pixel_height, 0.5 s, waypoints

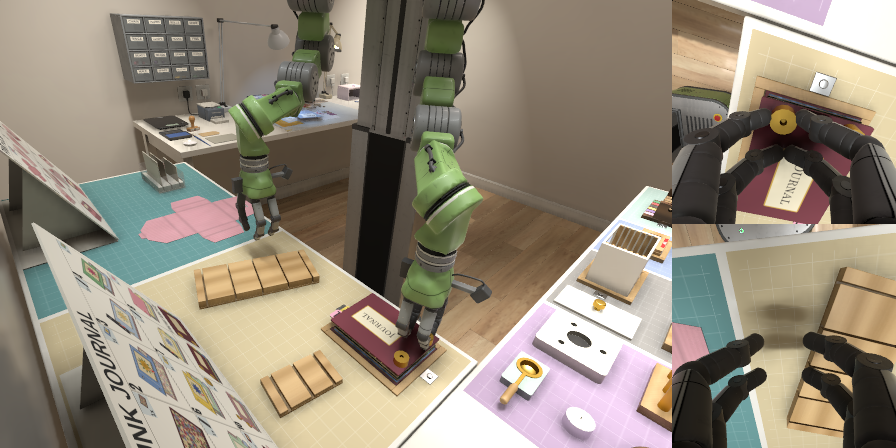R -160 444 750, 0 100 0, 62 0 -78, 34, tips 18 -25 147, 18 25 147, -18 25 146, -18 -25 147. L 167 473 467, 0 100 0, -53 0 -85, 19, tips 18 17 146, 18 -18 146, -18 -7 144, -18 8 143. Base. Camera 518, 2 49 87, 100 -5 0

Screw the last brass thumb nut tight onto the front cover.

R258227073499500499501t500499500i500500499m500500500r500501500 L417330045500500500503t500501500i500498500m500497500r500502500 B500501500
